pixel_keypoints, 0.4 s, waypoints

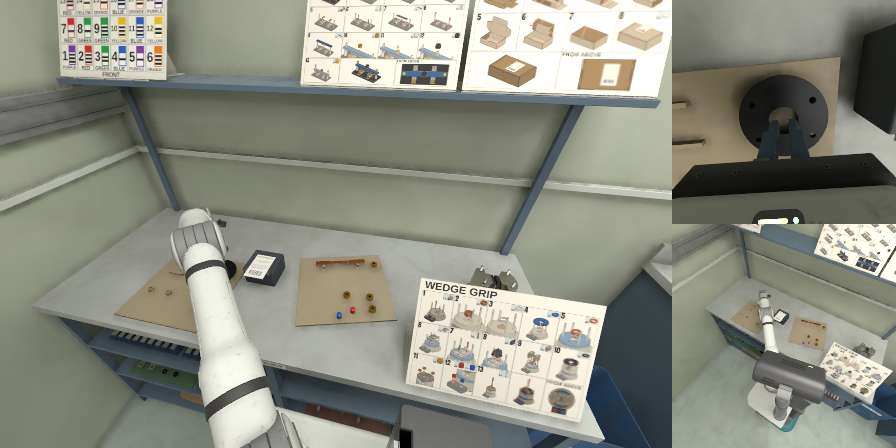R -459 163 1014, 0 81 58, 98 12 -18, 12. Base. Head -77 36. Camera 780, 0 -81 -58

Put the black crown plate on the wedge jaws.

R374533513379566512386568512 B500500500
